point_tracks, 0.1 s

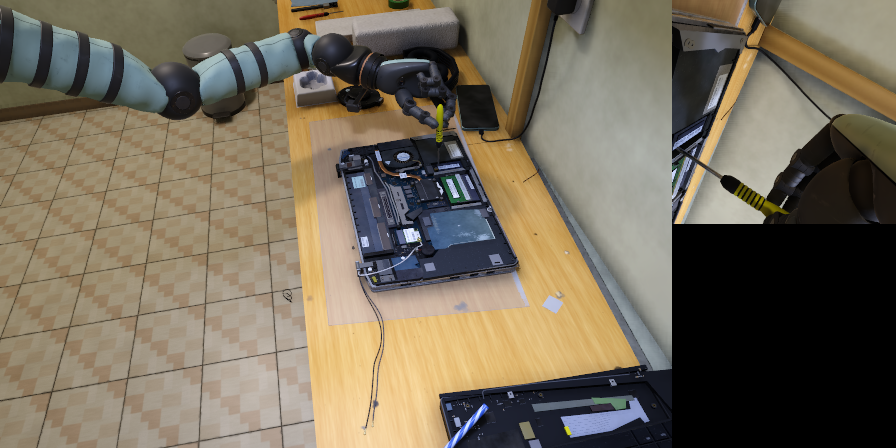R 174 -176 816, 36 78 -52, 93 -30 20, 4, tips 15 36 124, 21 55 125, 5 54 125, -12 43 56, -28 40 51. Base. Camera 610, -8 -68 -73
0: (407.1, 75.4, 0.878)
1: (431.6, 121.1, 0.814)
2: (444.2, 117.5, 0.819)
3: (0.015, 0.036, 0.124)
4: (0.021, 0.055, 0.125)
5: (0.005, 0.054, 0.125)
6: (-0.012, 0.043, 0.056)
7: (-0.028, 0.040, 0.051)
base: (0.000, 0.000, 0.000)

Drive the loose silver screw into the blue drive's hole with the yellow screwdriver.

0: (398.3, 78.5, 0.873)
1: (432.2, 121.9, 0.812)
2: (441.9, 118.0, 0.818)
3: (0.021, 0.069, 0.108)
4: (0.019, 0.037, 0.116)
5: (0.005, 0.040, 0.117)
6: (-0.012, 0.043, 0.057)
